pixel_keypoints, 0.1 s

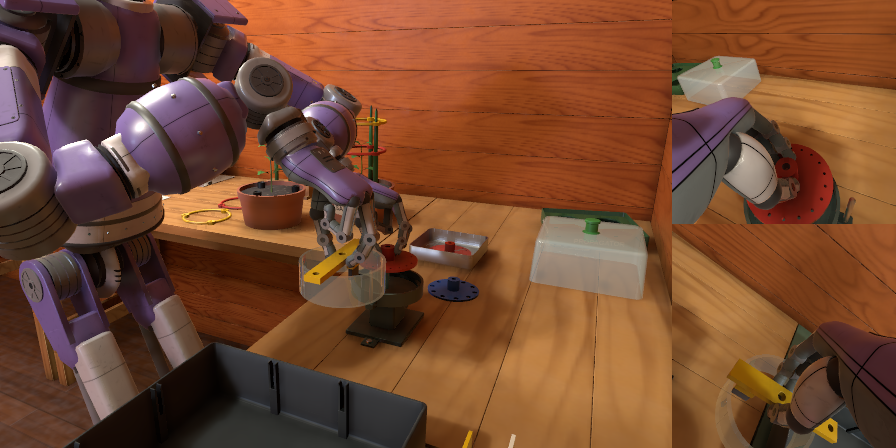R 8 36 653, 1 95 30, 89 13 -43, 17, tips 15 31 124, 24 63 125, 6 63 125, -10 43 56. L 83 40 848, 13 98 -15, -97 10 -22, 16, tips 15 -33 123, 24 -64 125, 6 -64 125, -10 -43 56. Base. Camera 434, -1 -95 -30

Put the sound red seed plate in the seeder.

R505402500498539495514542505t502519493i499490497m500492496r500500500 L538437502542542504555539500t501484495i499508498m499509497r500500500 B500500500
